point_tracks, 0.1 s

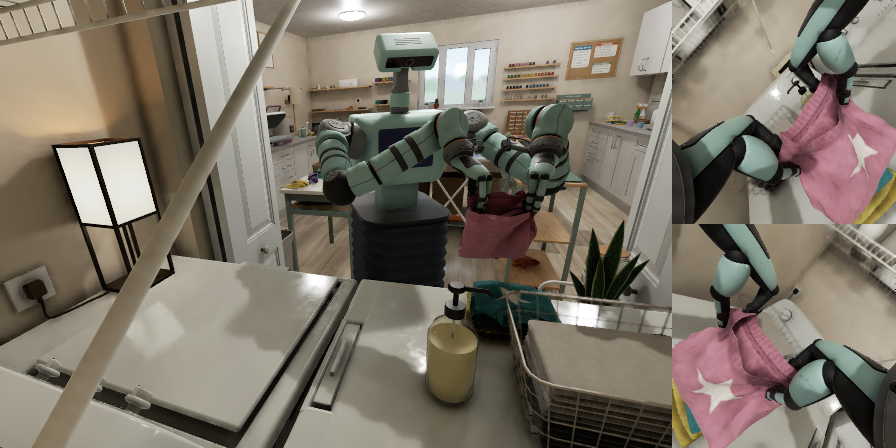R 304 -34 692, 13 97 21, 14 19 -97, 1, tips 14 26 105, 18 40 105, 4 39 106. L 406 -35 678, -6 97 24, 41 -19 89, 1, tips 12 -27 105, 18 -41 105, 5 -41 105. Base. Camera 470, -6 -93 -35
0: (476.3, 149.5, 0.667)
1: (475.6, 206.3, 0.702)
2: (481.2, 207.7, 0.682)
3: (0.014, 0.026, 0.105)
4: (0.018, 0.040, 0.105)
5: (0.004, 0.039, 0.106)
10: (542.5, 147.0, 0.650)
11: (529.8, 205.4, 0.688)
12: (531.1, 206.9, 0.669)
13: (0.012, -0.027, 0.105)
14: (0.018, -0.041, 0.105)
15: (0.005, -0.041, 0.105)
base: (0.000, 0.000, 0.000)

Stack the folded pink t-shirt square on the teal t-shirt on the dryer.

0: (480.5, 150.6, 0.668)
1: (479.6, 207.4, 0.702)
2: (484.6, 208.8, 0.683)
3: (0.016, 0.053, 0.094)
4: (0.015, 0.023, 0.096)
5: (0.004, 0.030, 0.100)
10: (548.3, 148.6, 0.643)
11: (534.9, 207.4, 0.682)
12: (535.6, 208.9, 0.665)
13: (0.016, -0.055, 0.094)
14: (0.016, -0.023, 0.096)
15: (0.004, -0.033, 0.101)
